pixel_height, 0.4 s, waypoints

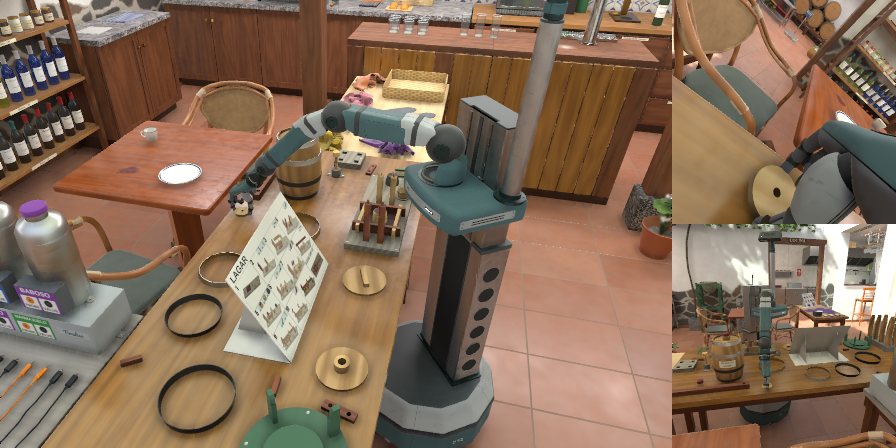R -356 1035 1571, 0 100 0, -92 0 38, 34, tips 15 12 124, 15 79 125, 6 44 73. Base. Camera 1049, 0 57 82, 100 0 0

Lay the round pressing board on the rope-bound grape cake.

R241208020500500500484t501520498i502480497m500500495 B500500500
